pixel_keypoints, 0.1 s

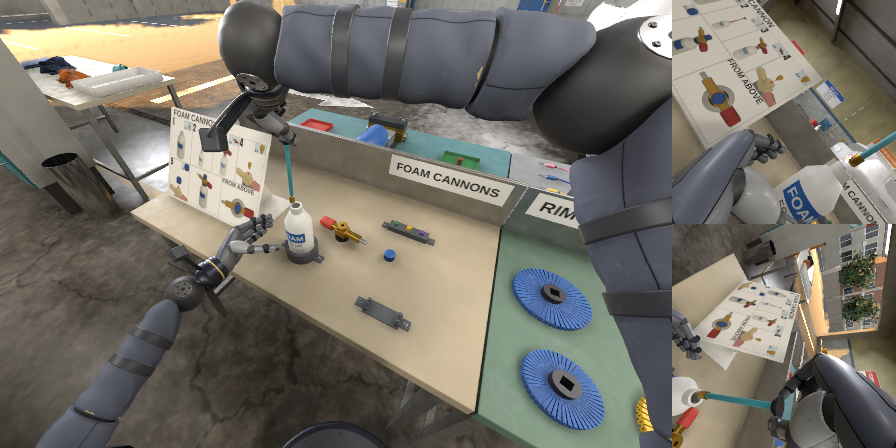R -98 -166 470, 36 25 90, -77 -47 43, 13, tips 15 28 125, 15 66 126, 7 45 63, -10 43 57, -22 42 51. L -165 21 623, 95 -23 23, 33 67 -67, 91, tips 15 6 124, 21 -100 125, 4 -100 125, -12 -101 122, -28 -101 104. Base. Head 5 45. Camera 1359, 0 -71 -70

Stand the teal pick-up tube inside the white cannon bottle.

R405301505453372509446367498t501517496i503483495m500500500r500499500l501499501 L384528500437537496431488504t500500500i500499500m500500500r500500500l500499500 B500500500 E500500
